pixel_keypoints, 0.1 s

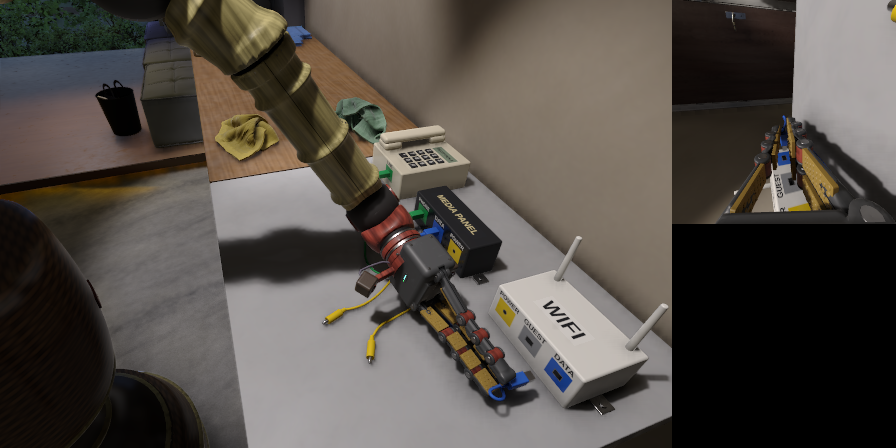R 188 173 456, 47 71 -52, -13 64 76, 10. Camera 1175, 1 -78 -63

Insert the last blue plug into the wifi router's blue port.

R604607508671719507663731499
